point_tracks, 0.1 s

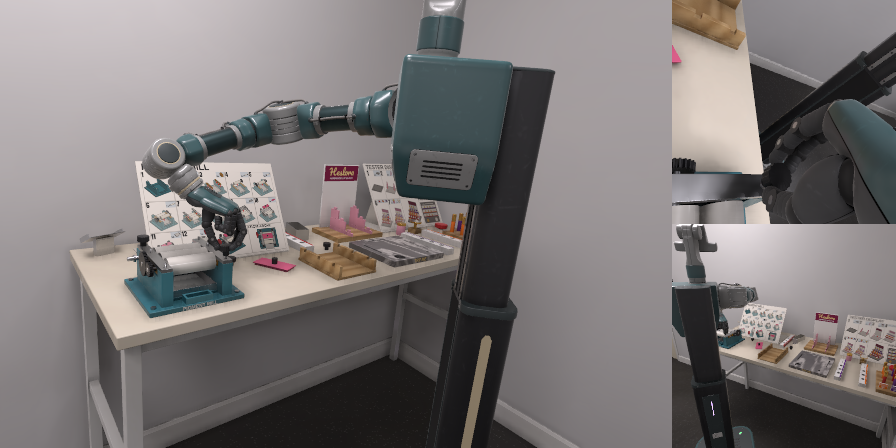R -250 45 918, 3 97 23, 98 -7 16, 18, tips 15 30 124, 23 63 125, 6 63 125, -10 43 56, -22 42 51. Base. Camera 1213, 9 -97 -24
0: (219.0, 190.2, 0.890)
1: (215.2, 243.7, 0.915)
2: (232.7, 242.4, 0.921)
3: (0.015, 0.030, 0.124)
4: (0.023, 0.063, 0.125)
5: (0.006, 0.063, 0.125)
6: (-0.010, 0.043, 0.056)
7: (-0.022, 0.042, 0.051)
base: (0.000, 0.000, 0.000)

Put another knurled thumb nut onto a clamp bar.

0: (218.8, 191.3, 0.891)
1: (218.6, 244.3, 0.918)
2: (229.0, 244.0, 0.918)
3: (0.016, 0.046, 0.119)
4: (0.022, 0.056, 0.123)
5: (0.006, 0.054, 0.121)
6: (-0.010, 0.042, 0.056)
7: (-0.021, 0.041, 0.051)
